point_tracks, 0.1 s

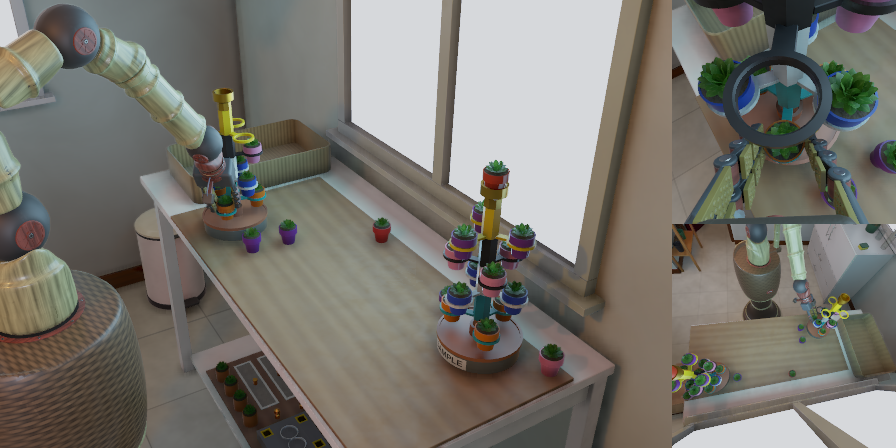R -287 -58 1839, 2 43 90, 100 1 -3, 46. Base. Camera 992, -2 -87 -50
0: (215.4, 177.7, 1.731)
1: (210.7, 200.5, 1.840)
2: (236.4, 200.7, 1.838)
base: (0.000, 0.000, 0.000)

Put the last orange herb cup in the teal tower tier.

0: (215.7, 176.6, 1.736)
1: (211.3, 201.2, 1.843)
2: (235.9, 201.4, 1.841)
